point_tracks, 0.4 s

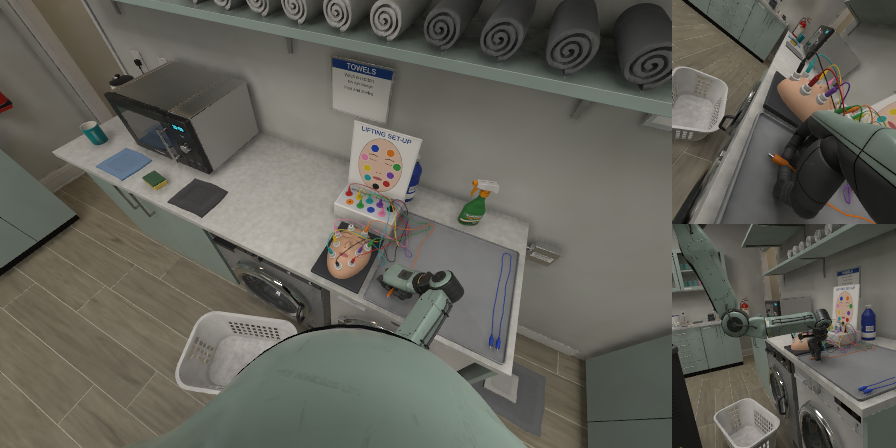R 195 234 965, 3 53 85, -74 -55 38, 0, tips 21 43 127, 25 69 131, 8 53 80, -13 51 71. Base. Camera 912, 0 -61 -80
0: (396.1, 277.3, 0.863)
1: (393.2, 291.7, 0.961)
2: (388.5, 288.0, 0.968)
3: (0.021, 0.043, 0.127)
4: (0.025, 0.069, 0.131)
5: (0.008, 0.053, 0.080)
6: (-0.013, 0.051, 0.071)
base: (0.000, 0.000, 0.000)

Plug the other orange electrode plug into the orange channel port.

0: (396.0, 277.7, 0.864)
1: (393.4, 292.2, 0.961)
2: (388.2, 288.2, 0.969)
3: (0.022, 0.041, 0.128)
4: (0.024, 0.070, 0.131)
5: (0.008, 0.053, 0.081)
6: (-0.013, 0.050, 0.071)
